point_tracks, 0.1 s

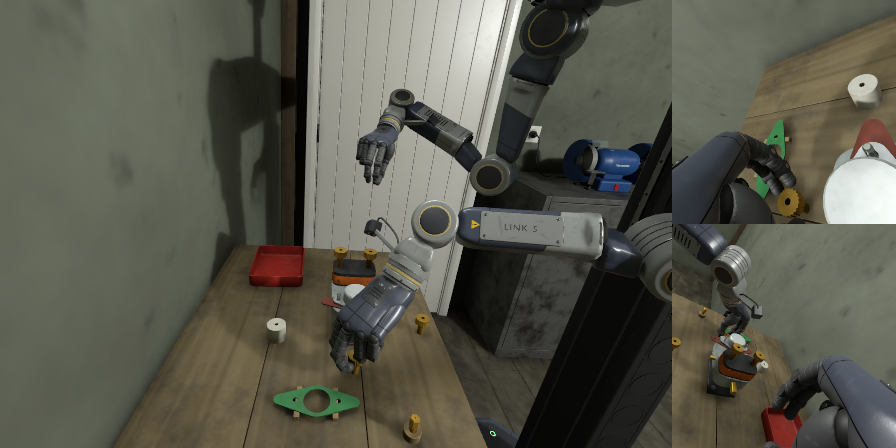R 97 -111 802, -21 97 12, -43 2 -90, 29, tips 15 25 124, 24 69 125, 6 68 125, -10 41 66, -21 39 60. L 33 207 520, -6 92 39, 81 -18 56, 29, tips 15 -25 124, 24 -68 125, 6 -69 126, -10 -39 64, -22 -40 57. Base. Camera 430, 6 -92 -39
0: (385.5, 128.3, 0.787)
1: (377.5, 178.6, 0.824)
2: (371.2, 176.6, 0.780)
3: (0.015, 0.025, 0.124)
4: (0.024, 0.069, 0.125)
5: (0.006, 0.068, 0.125)
6: (-0.010, 0.041, 0.066)
7: (-0.021, 0.039, 0.060)
10: (363.5, 289.9, 0.474)
11: (367.7, 347.3, 0.534)
12: (343.8, 359.8, 0.507)
13: (0.015, -0.025, 0.124)
14: (0.024, -0.068, 0.125)
15: (0.006, -0.069, 0.126)
16: (-0.010, -0.039, 0.064)
17: (-0.022, -0.040, 0.057)
base: (0.000, 0.000, 0.000)

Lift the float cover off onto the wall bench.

0: (385.4, 128.3, 0.787)
1: (377.5, 178.7, 0.824)
2: (371.1, 176.6, 0.780)
5: (0.006, 0.069, 0.125)
6: (-0.010, 0.040, 0.066)
10: (364.9, 277.1, 0.466)
11: (370.1, 336.2, 0.528)
12: (343.5, 349.5, 0.497)
13: (0.015, -0.021, 0.124)
14: (0.024, -0.073, 0.125)
15: (0.006, -0.073, 0.125)
16: (-0.010, -0.039, 0.066)
17: (-0.022, -0.040, 0.058)
